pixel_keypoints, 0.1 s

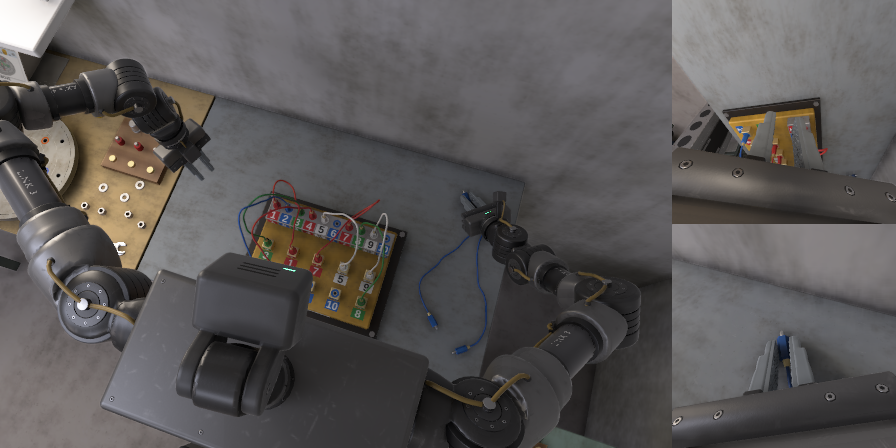R 351 -66 1289, -23 -54 81, 95 -32 6, 14. L -311 -126 1145, 27 48 83, 68 -70 19, 21. Base. Camera 1238, -4 -30 -95

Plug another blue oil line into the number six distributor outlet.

R653498501627463501634459501 L340371500 B500500500
